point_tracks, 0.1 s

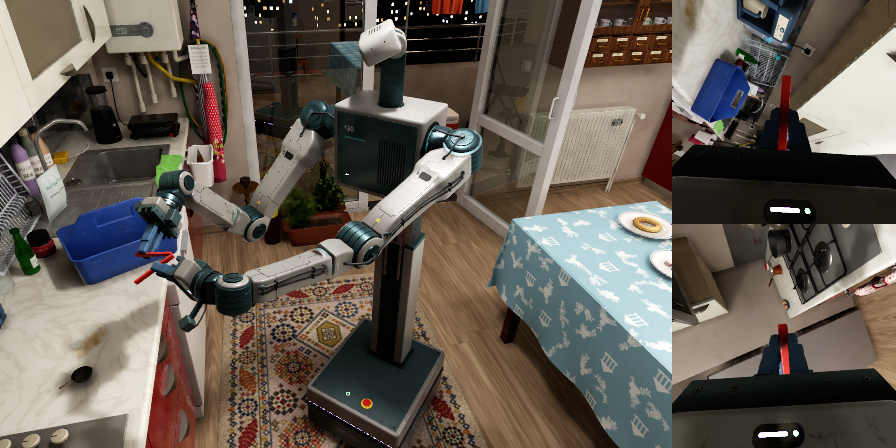R -440 63 1061, -14 80 -59, 24 60 76, 10. L -389 102 1014, -88 -20 44, -24 -61 -76, 11. Camera 1012, 0 -84 -54
0: (163.6, 209.9, 1.131)
1: (141.4, 246.6, 1.049)
2: (148.6, 253.8, 1.072)
10: (199.8, 282.6, 0.961)
11: (155.5, 265.2, 1.002)
12: (162.8, 272.6, 1.025)

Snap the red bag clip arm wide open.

0: (175.3, 205.5, 1.130)
1: (146.4, 242.3, 1.060)
2: (151.1, 247.3, 1.075)
10: (199.7, 282.5, 0.961)
11: (156.5, 266.7, 1.006)
12: (161.4, 271.6, 1.021)
